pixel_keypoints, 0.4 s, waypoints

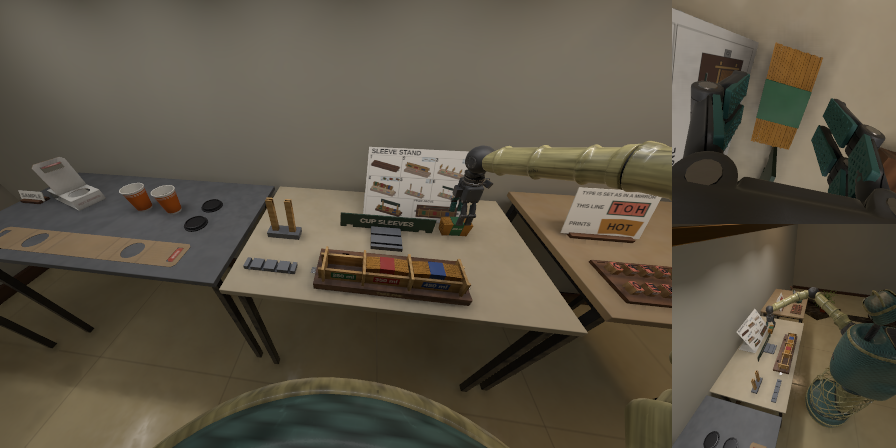R 484 -35 874, 8 75 66, -5 67 -74, 74. Base. Camera 1443, 0 -75 -66

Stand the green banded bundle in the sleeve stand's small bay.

R630454518617484505623500530 B500500500
